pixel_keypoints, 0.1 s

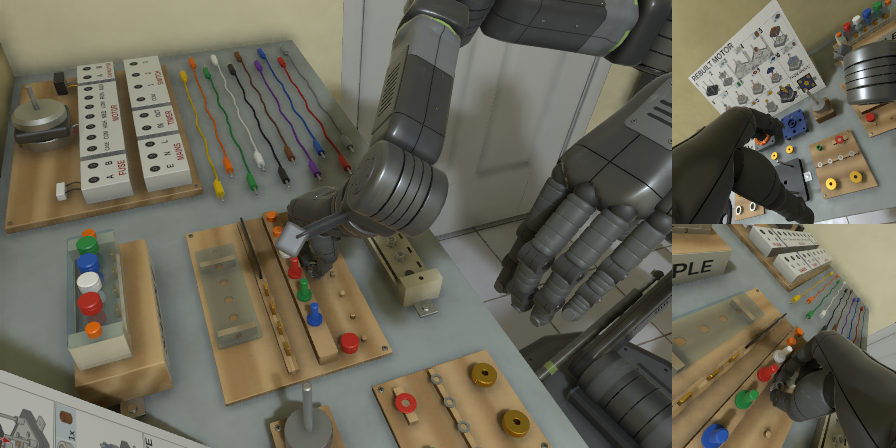R -28 49 673, -5 71 71, -58 -60 55, 1, tips 15 35 124, 16 59 125, 6 44 72, -10 40 63, -21 40 57. L 173 22 392, -2 74 67, 86 -33 39, 96, tips 15 12 123, 21 -106 124, 4 -106 125, -13 -107 122, -28 -104 102. Camera 517, 2 -74 -67

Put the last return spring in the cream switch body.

R479449496480562499473549495t501506499i501495499m500500497r500501498l500500498 L798328500785504500676588500
